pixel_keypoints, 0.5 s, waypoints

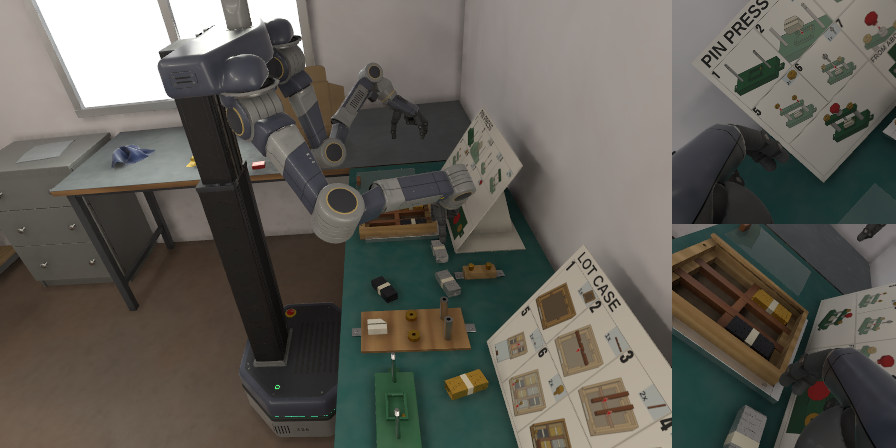R 283 9 1156, 12 80 58, 4 -59 81, 84, tips 15 -3 124, 24 96 125, 6 97 125, -10 40 66, -21 39 59. L 249 -307 1461, 16 82 55, -94 -4 34, 83, tips 15 2 124, 24 -96 126, 6 -96 125, -10 -40 66, -22 -39 60. Base. Camera 782, -12 -82 -56

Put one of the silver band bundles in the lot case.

R603456507607530502598494509t500500500i500501500m500500500r500500500l501500500 L568315500557367499584366501t500499500m500500500r500500500l500500500 B500500500
